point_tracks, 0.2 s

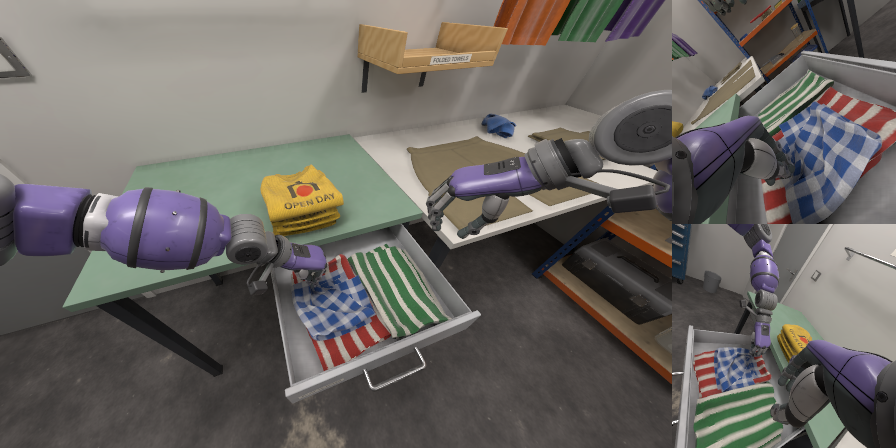R 201 6 392, -8 68 73, -90 -36 24, 27, tips 15 26 124, 21 68 125, 4 68 125, -12 69 121. L -60 143 558, -2 67 74, -94 24 -24, 0, tips 14 -47 124, 22 -48 125, 6 -49 126, -12 -47 122. Base. Head 0 45. Camera 1249, 0 -71 -71
0: (490.1, 167.3, 0.304)
1: (463.9, 231.3, 0.386)
2: (436.3, 221.4, 0.397)
3: (0.015, 0.026, 0.124)
4: (0.021, 0.068, 0.125)
5: (0.004, 0.068, 0.125)
6: (-0.012, 0.069, 0.121)
10: (307.5, 252.9, 0.469)
11: (307.1, 281.6, 0.556)
12: (314.9, 279.2, 0.561)
13: (0.014, -0.047, 0.124)
14: (0.022, -0.048, 0.125)
15: (0.006, -0.049, 0.126)
16: (-0.012, -0.047, 0.122)
base: (0.000, 0.000, 0.000)
head: (-0.001, 0.784)

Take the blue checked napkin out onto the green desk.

0: (490.0, 167.3, 0.304)
1: (463.9, 231.3, 0.386)
2: (436.3, 221.4, 0.397)
3: (0.015, 0.025, 0.124)
4: (0.021, 0.069, 0.125)
6: (-0.013, 0.068, 0.121)
10: (308.0, 250.3, 0.461)
11: (307.5, 279.9, 0.547)
12: (315.4, 277.5, 0.552)
13: (0.015, -0.043, 0.124)
14: (0.021, -0.050, 0.125)
15: (0.004, -0.050, 0.125)
16: (-0.012, -0.051, 0.122)
